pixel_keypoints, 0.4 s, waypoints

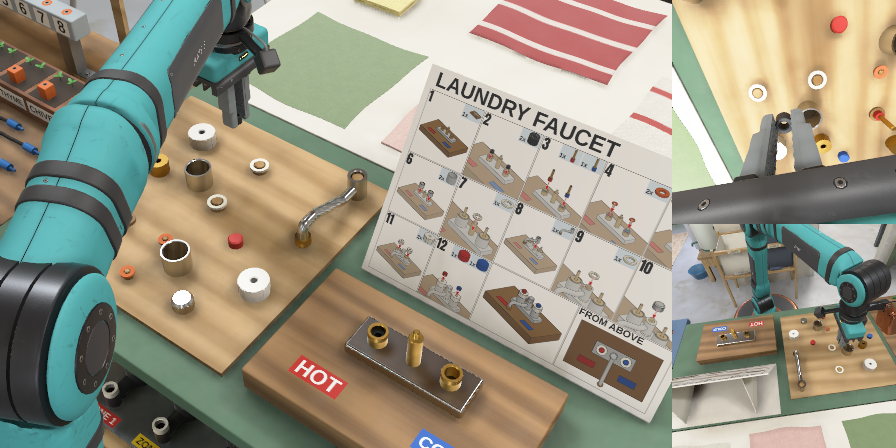R -141 -155 1141, -1 69 72, -58 59 -57, 15. Camera 873, 0 -69 -72

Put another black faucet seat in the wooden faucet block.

R463317405472420411460437414
